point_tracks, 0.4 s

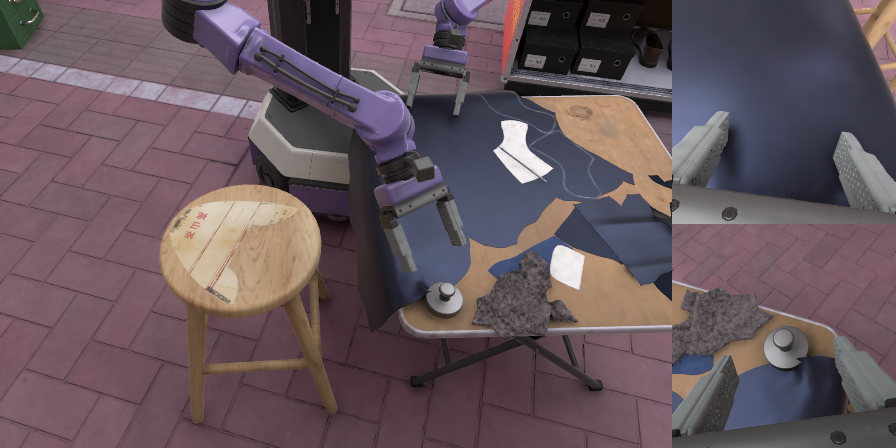R 149 41 776, 37 92 14, -86 40 -33, 86. L 216 -262 1121, -22 97 13, -95 -24 20, 94. Camera 712, 0 -64 -77
0: (404.2, 177.2, 0.760)
1: (458.4, 235.8, 0.794)
2: (404.0, 264.3, 0.758)
10: (445.5, 50.5, 1.105)
11: (407.1, 100.2, 1.133)
12: (457.7, 110.1, 1.110)

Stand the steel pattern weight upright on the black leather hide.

0: (408.1, 190.1, 0.766)
1: (461.6, 247.7, 0.800)
2: (407.9, 276.4, 0.765)
10: (444.8, 55.1, 1.113)
11: (406.9, 104.5, 1.142)
12: (457.1, 114.4, 1.119)
